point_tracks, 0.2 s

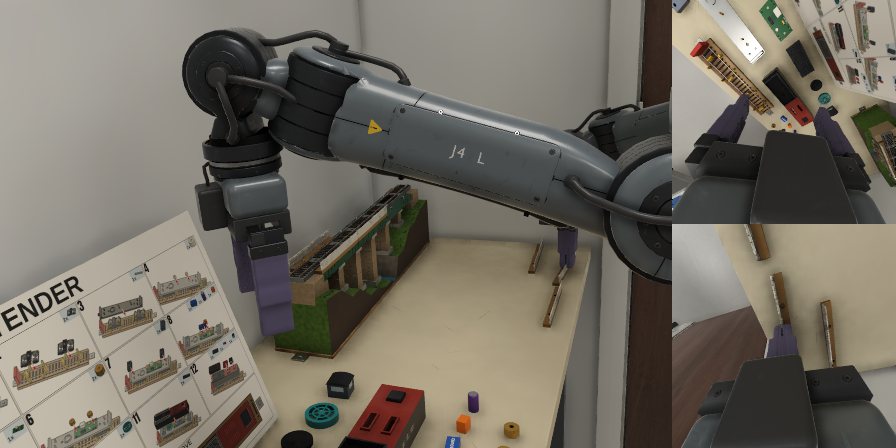R 437 67 1253, 9 95 31, -86 -8 50, 1. L -68 69 623, 9 95 31, -31 -27 91, 94. Base. Camera 516, -9 -95 -31
0: (567.6, 197.5, 1.216)
1: (572.2, 259.0, 1.248)
2: (560.7, 257.8, 1.259)
10: (245.7, 172.2, 0.586)
11: (250.7, 275.7, 0.675)
12: (276.6, 320.6, 0.571)
base: (0.000, 0.000, 0.000)

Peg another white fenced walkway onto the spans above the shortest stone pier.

0: (567.1, 194.9, 1.215)
1: (571.4, 256.5, 1.247)
2: (560.4, 255.4, 1.257)
10: (246.2, 172.3, 0.586)
11: (251.1, 275.7, 0.675)
12: (277.0, 320.7, 0.571)
